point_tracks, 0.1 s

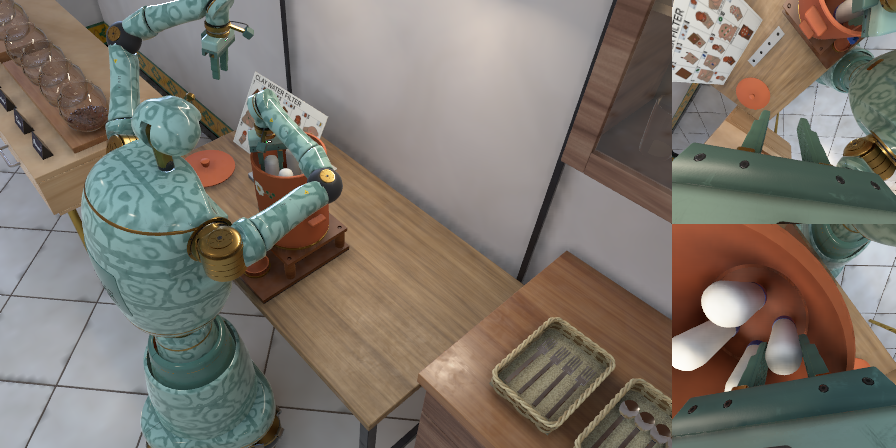R -189 -172 1671, 2 70 72, -99 11 -9, 41. L -334 -442 1630, -10 67 74, -32 68 -66, 39. Base. Camera 1429, -1 -70 -72
0: (266.7, 131.6, 1.585)
1: (281.3, 163.6, 1.673)
2: (260.5, 165.8, 1.668)
10: (217.1, 31.5, 1.541)
11: (214.5, 74.9, 1.610)
12: (223.8, 64.5, 1.649)
base: (0.000, 0.000, 0.000)

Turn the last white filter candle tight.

0: (266.4, 131.6, 1.584)
1: (279.9, 164.8, 1.669)
2: (261.3, 164.2, 1.672)
10: (216.9, 31.5, 1.541)
11: (214.4, 74.9, 1.610)
12: (223.7, 64.6, 1.649)
